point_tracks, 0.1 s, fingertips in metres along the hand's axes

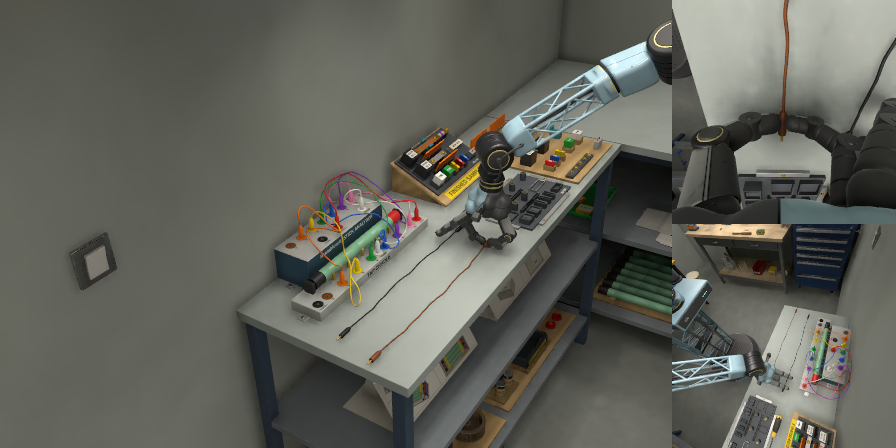R 402 53 1942, 4 83 55, -82 -29 49, 4, tips 0 -16 158, 30 123 158, 0 11 160, -30 118 163. Base. Camera 1099, -7 -85 -52
0: (488.3, 204.9, 1.876)
1: (488.9, 244.1, 1.936)
2: (480.7, 241.5, 1.948)
3 thumb: (0.000, -0.016, 0.158)
4 index: (0.030, 0.123, 0.158)
5 middle: (0.000, 0.011, 0.160)
6 ring: (-0.030, 0.118, 0.163)
base: (0.000, 0.000, 0.000)

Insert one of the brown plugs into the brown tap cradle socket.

0: (488.6, 198.9, 1.866)
1: (488.5, 238.3, 1.928)
2: (481.6, 236.1, 1.938)
3 thumb: (0.000, -0.012, 0.156)
4 index: (0.030, 0.120, 0.161)
5 middle: (0.000, 0.004, 0.157)
6 ring: (-0.030, 0.120, 0.161)
